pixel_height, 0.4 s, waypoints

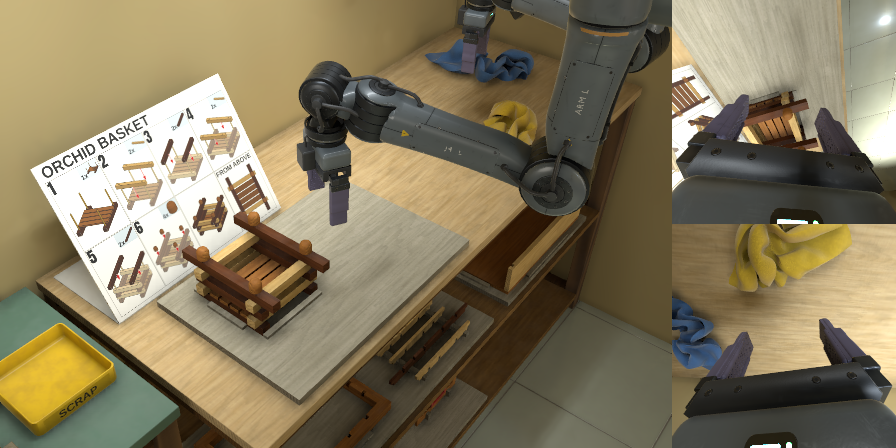R 318 784 1572, 0 100 0, -41 0 -91, 94. L -15 763 1006, 0 100 0, 36 0 -93, 94. Base. Camera 958, 0 63 78, 100 0 0

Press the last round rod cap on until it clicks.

R473057174500500500500 L336200197500500499501 B500500500
